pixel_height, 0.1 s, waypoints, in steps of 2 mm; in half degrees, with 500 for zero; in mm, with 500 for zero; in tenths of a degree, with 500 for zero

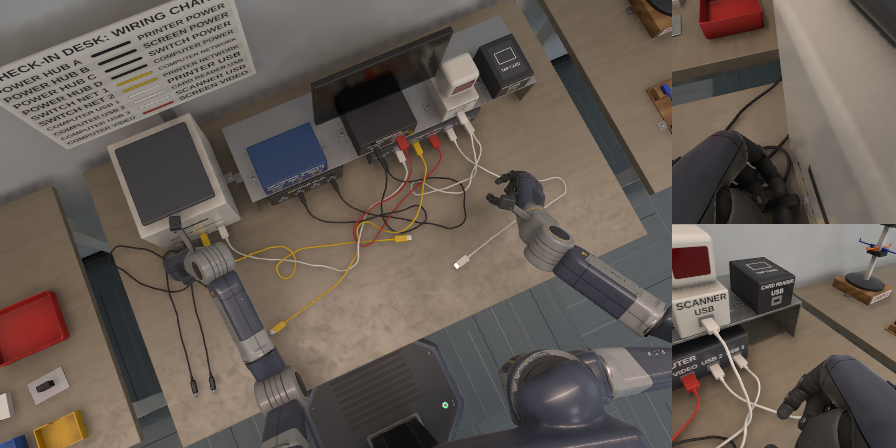R 355 1105 293, -40 88 25, 53 0 85, 13, tips 15 27 124, 15 67 125, 7 43 74, -10 40 66, -21 39 59. L -344 1216 179, -1 87 50, 84 -26 47, 1, tips 14 -36 106, 18 -58 109, 6 -45 62, -10 -43 56, -22 -42 51. Base. Camera 1996, 0 98 19, 100 0 0

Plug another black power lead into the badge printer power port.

R495187445500501500499t500500500i499500500m500500500l500500501 L187244391502501501499t508474480i507528477m500501501r500501500l500500500 B500500500
